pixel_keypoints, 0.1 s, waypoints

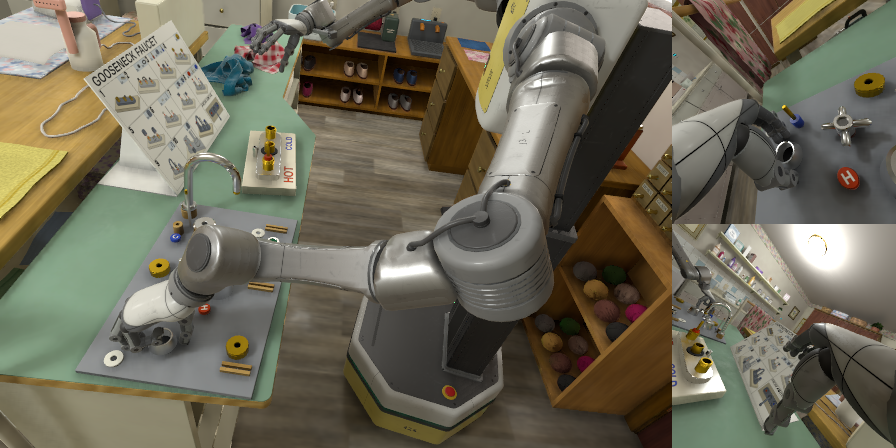R -186 -481 1196, -50 86 13, -44 -11 -89, 104, tips 9 -10 133, 25 112 135, 6 113 135, -11 113 131. L -287 187 671, -12 74 66, 98 -3 21, 53, tips 13 -16 134, 26 -85 136, 7 -85 135, -11 -43 71. Base. Camera 1479, 12 -75 -66

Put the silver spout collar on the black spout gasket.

R456198500447268500423239500t500500500i500500500m500500500r500500500 L312599500345665498306670502t501493500i500506500m500505500r500500500 B500500500
